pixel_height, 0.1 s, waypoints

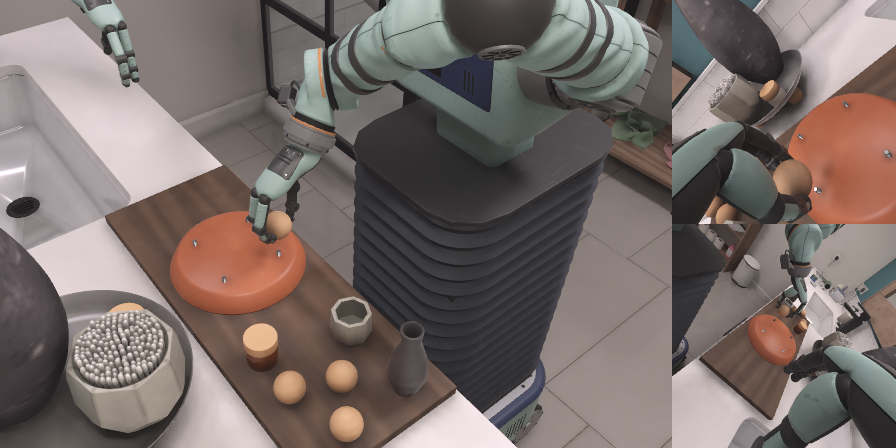R -318 499 893, 0 100 0, 55 0 -83, 81, tips 13 -10 103, 18 89 104, 3 90 105. L -74 599 649, 0 100 0, 63 0 78, 30, tips 12 -18 104, 18 -61 105, 4 -60 105. Base. Camera 696, 0 68 74, 100 0 0

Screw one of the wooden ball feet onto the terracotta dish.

R118062196500499501500t500500500 L278234077500500500486t502484496i499512497m500505498 B501499500
